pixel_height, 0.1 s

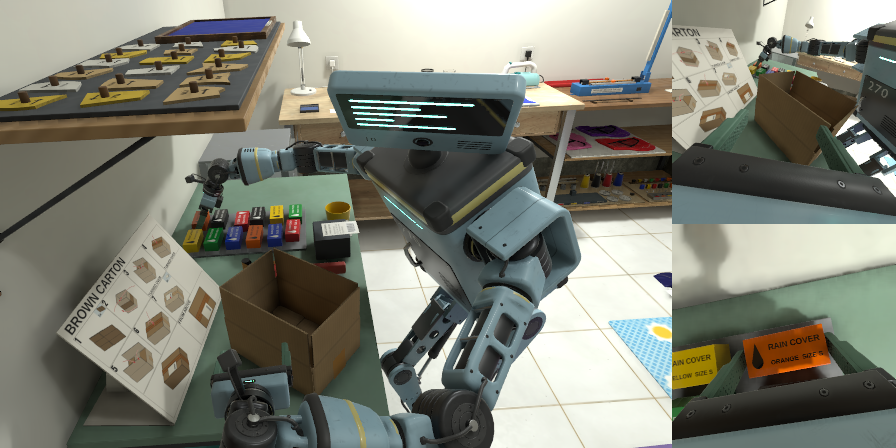R -512 774 1346, -46 89 -5, -10 0 99, 106. L -163 579 532, -14 24 96, 99 1 15, 95. Base. Camera 802, -2 51 86, 100 4 0

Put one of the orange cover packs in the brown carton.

R200219029500500500496 L253354223 B500500500
